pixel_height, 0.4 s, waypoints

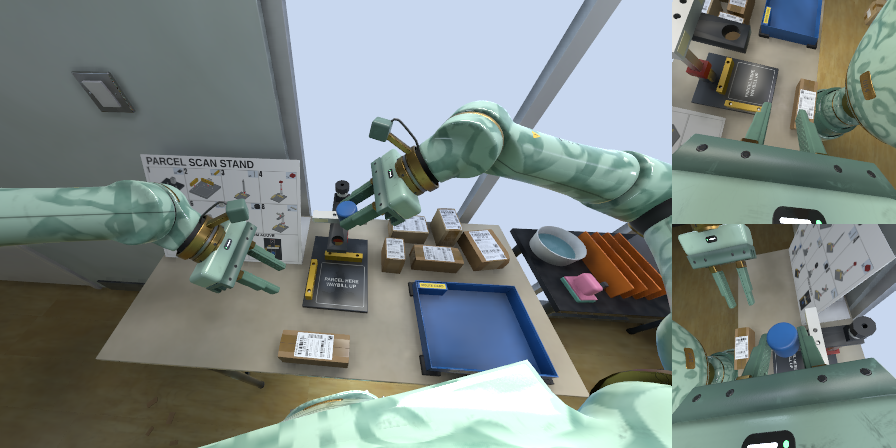R 22 295 277, -71 70 5, 2 -6 100, 37. L -112 371 192, 64 77 -4, -9 2 -100, 35. Base. Head -12 49. Camera 592, 0 76 65, 100 0 0

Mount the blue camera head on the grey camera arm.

R338218278494508522490 B500500500
